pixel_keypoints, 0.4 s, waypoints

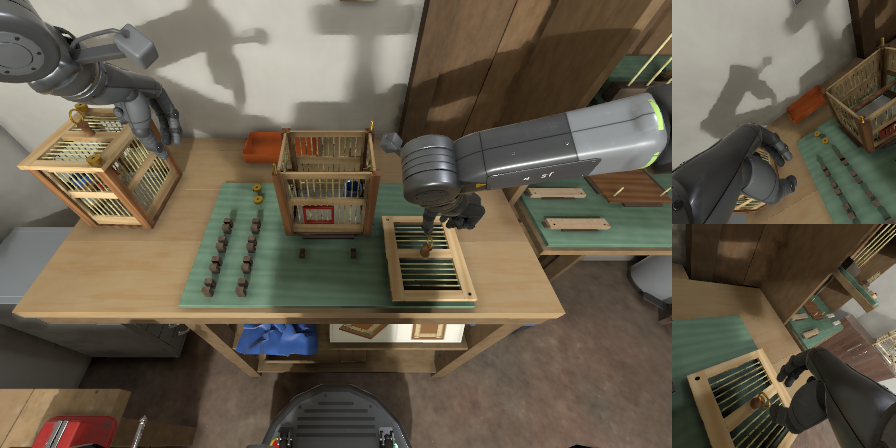R 202 2 554, 0 62 79, 87 -39 31, 32, tips 15 23 124, 24 70 125, 6 70 125, -10 40 66, -21 39 60. L -271 -128 448, 0 62 78, 0 78 -62, 20, tips 15 -30 124, 23 -65 125, 6 -64 125, -10 -40 66, -21 -39 59. Base. Head 0 50. Camera 1396, 0 -62 -79

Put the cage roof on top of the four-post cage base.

R617449542587519534607503536t500500500m500500500r500500500l500500500 L286259499326390503334369496t500500500i500500500m500500500r500500500l500500500 B500500500
